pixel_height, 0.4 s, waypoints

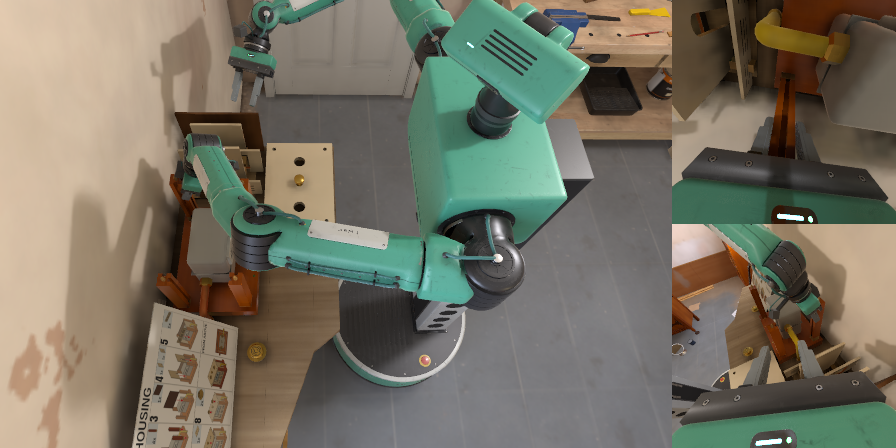R -198 917 810, -24 53 -81, -96 0 29, 41. L -359 1085 631, -40 91 -1, 3 0 -100, 31. Base. Camera 1283, 4 90 44, 100 -5 0

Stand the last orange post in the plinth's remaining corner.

R242098365500500500500 L189196161499500498490 B500500500
